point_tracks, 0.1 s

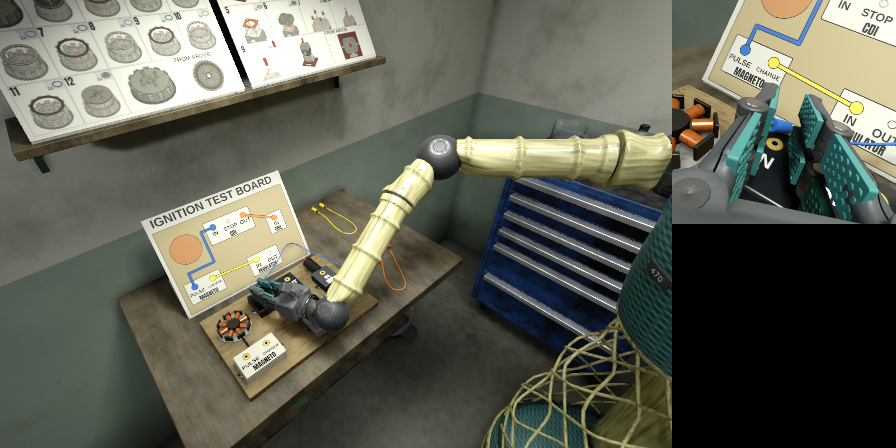R -207 184 957, -85 -14 51, 49 -54 68, 20. Camera 803, -3 -79 -61
0: (294.4, 300.7, 0.897)
1: (255.2, 294.7, 0.944)
2: (264.6, 284.9, 0.971)

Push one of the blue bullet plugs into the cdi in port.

0: (292.2, 298.3, 0.897)
1: (255.5, 289.9, 0.951)
2: (260.3, 285.0, 0.965)
